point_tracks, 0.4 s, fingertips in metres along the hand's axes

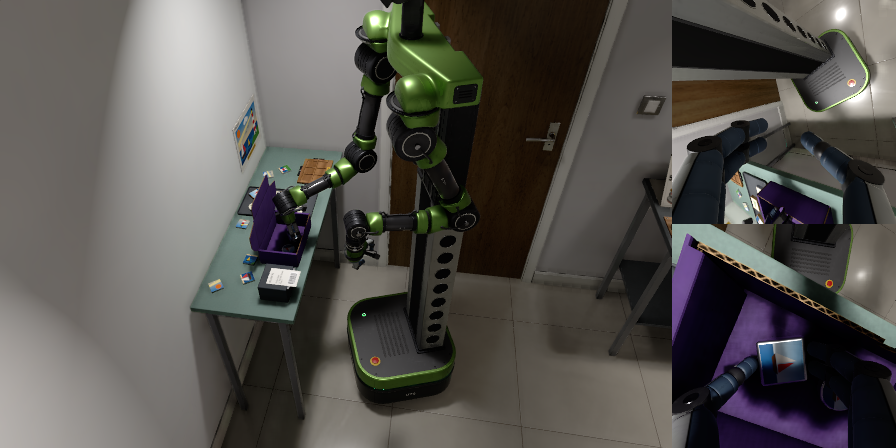R -175 40 2120, 20 72 67, 35 59 -73, 54, tips 0 -37 145, 12 33 147, -12 34 147. L 105 109 1817, 31 19 93, -41 91 -5, 36, tips 0 27 146, 12 -26 147, -12 -26 147. Base. Camera 2364, -4 -72 -69
0: (285.6, 211.4, 2.040)
1: (290.7, 227.3, 2.147)
2: (295.7, 237.8, 2.093)
3 thumb: (0.000, -0.037, 0.145)
4 index: (0.012, 0.033, 0.147)
5 middle: (-0.012, 0.034, 0.147)
10: (355.0, 248.7, 1.705)
11: (361.0, 260.5, 1.815)
12: (367.4, 246.3, 1.818)
13 thumb: (0.000, 0.027, 0.146)
14 index: (0.012, -0.026, 0.147)
15 middle: (-0.012, -0.026, 0.147)
base: (0.000, 0.000, 0.000)

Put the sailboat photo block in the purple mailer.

0: (285.1, 209.9, 2.034)
1: (290.1, 225.5, 2.143)
2: (295.5, 236.8, 2.085)
3 thumb: (0.000, -0.038, 0.145)
4 index: (0.012, 0.037, 0.147)
5 middle: (-0.012, 0.039, 0.147)
10: (355.0, 248.7, 1.705)
11: (361.0, 260.6, 1.815)
12: (367.4, 246.2, 1.818)
